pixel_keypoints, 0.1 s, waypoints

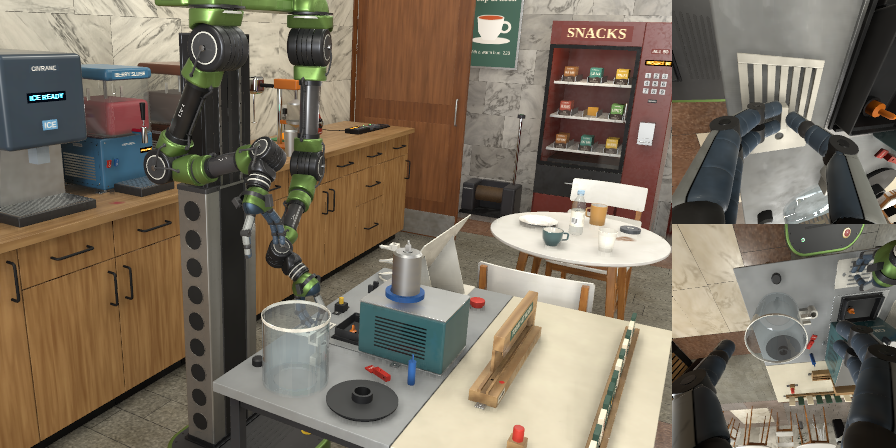R -184 55 1644, 13 97 20, 52 -23 82, 111, tips 0 -65 146, 12 64 147, -12 63 146. L -66 296 1933, 21 97 14, 84 -10 -53, 4, tips 0 10 145, 12 -11 147, -12 -10 146. Base. Camera 1623, 3 -96 -29

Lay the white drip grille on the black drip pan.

R422462499410542498444521502t500500500i500500500m500500500 L480566493490623495486623493t500487494i500510496m500511496 B500500500
